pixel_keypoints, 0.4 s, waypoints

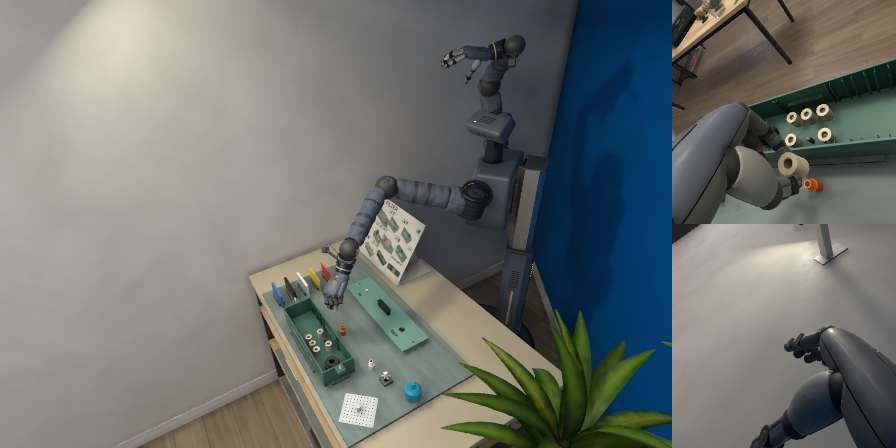R 461 -580 1565, -55 51 66, -84 -36 -42, 96, tips 15 -12 123, 21 106 124, 4 106 125, -13 107 122, -28 104 102. L -7 302 1518, 10 84 54, 60 -48 64, 11, tips 15 -27 124, 15 -61 125, 7 -45 63, -10 -43 56, -22 -42 51. Base. Camera 1219, -10 -84 -53

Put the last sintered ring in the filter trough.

R642237499 L483606483487640483486645485t501487497i502512496m500500500r500500500l500500500
